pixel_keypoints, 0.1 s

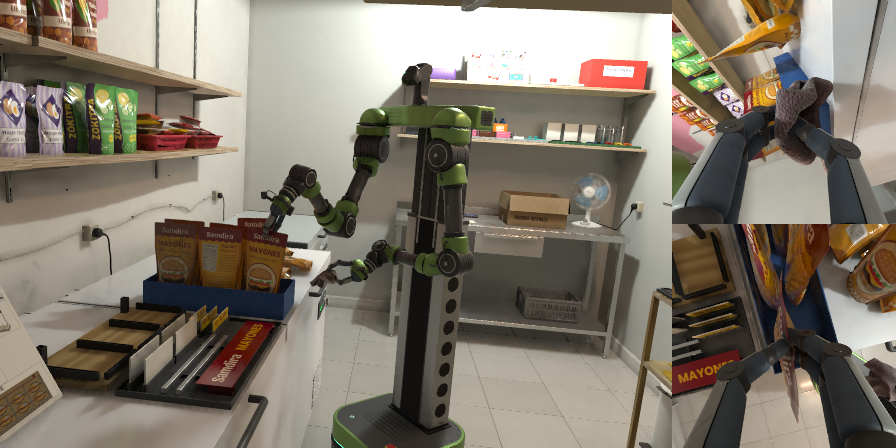R -237 36 1812, -46 84 28, 30 -15 94, 0, tips 0 -2 143, 12 7 148, -12 10 150. L -24 189 2069, -98 4 -20, 10 96 -26, 0, tips 0 11 145, 12 -7 147, -12 -5 147. Base. Camera 1477, 6 -98 -17

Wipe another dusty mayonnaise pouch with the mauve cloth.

R445468500429514500431512500t500514493i500484492m500478489 L522568500493572501493569499t500478489i500520490m500518491 B500500500
